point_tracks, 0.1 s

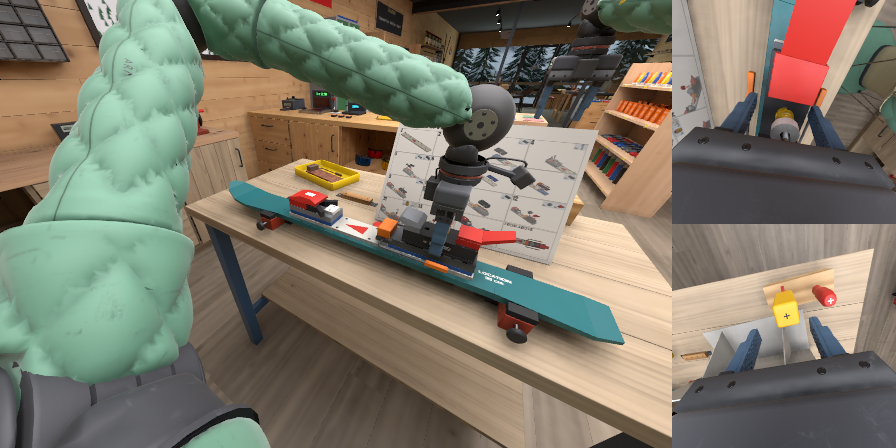R 567 -280 574, 1 84 55, 87 27 -41, 68. L 202 26 434, 1 84 55, -53 47 -71, 72. Base. Camera 1223, 0 -83 -55
0: (585.1, 55.1, 0.507)
1: (535.3, 112.5, 0.592)
2: (579.3, 114.7, 0.555)
10: (457.3, 177.8, 0.368)
11: (434.1, 249.5, 0.402)
12: (443.8, 225.2, 0.466)
base: (0.000, 0.000, 0.000)

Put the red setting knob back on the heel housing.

0: (585.1, 55.1, 0.508)
1: (535.3, 112.5, 0.592)
2: (579.3, 114.7, 0.555)
10: (460.4, 168.6, 0.358)
11: (436.2, 242.8, 0.393)
12: (445.9, 218.7, 0.457)
